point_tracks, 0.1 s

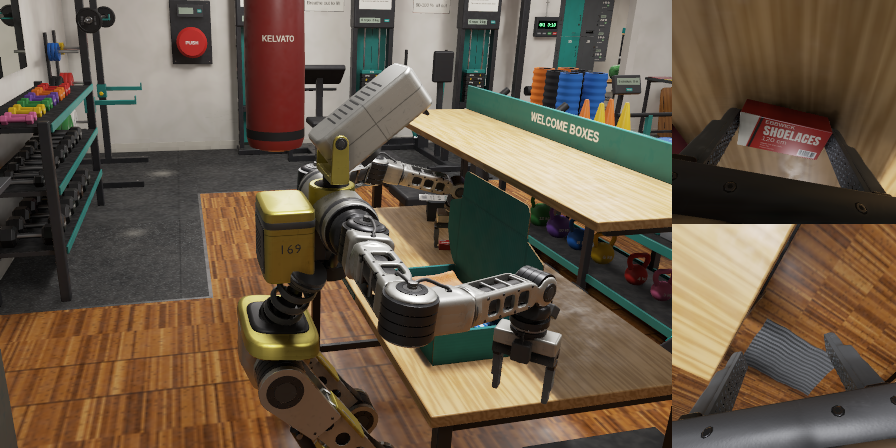R 344 306 1179, -2 94 33, 85 19 -48, 80. L 377 66 2068, -1 86 52, -100 -4 5, 87. Base. Camera 750, 2 -94 -33
0: (527.1, 329.9, 1.140)
1: (493.1, 378.8, 1.203)
2: (546.8, 395.6, 1.155)
10: (454.0, 211.3, 2.006)
11: (433.6, 242.3, 2.071)
12: (466.7, 243.7, 2.065)
base: (0.000, 0.000, 0.000)

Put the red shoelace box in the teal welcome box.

10: (454.1, 211.3, 2.005)
11: (433.9, 242.4, 2.070)
12: (466.5, 243.7, 2.065)
